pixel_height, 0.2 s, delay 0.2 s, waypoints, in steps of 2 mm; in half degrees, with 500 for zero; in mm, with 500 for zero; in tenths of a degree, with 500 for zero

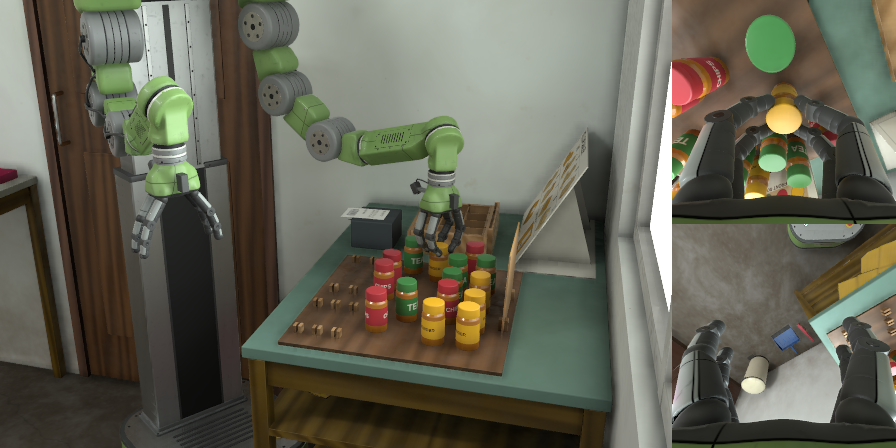R -302 481 1288, 0 100 0, 80 0 60, 126, tips 18 -74 147, 18 74 147, -18 74 147, -18 -74 147. L 221 615 1566, 0 100 0, 80 0 60, 20, tips 18 18 146, 18 -18 145, -18 -18 145, -18 18 145. Base. Camera 1502, -1 33 94, 100 2 0

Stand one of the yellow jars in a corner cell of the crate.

R177238511500500500500 L439220474500502500484t500493497i500511496m500510496r500491497 B500500500
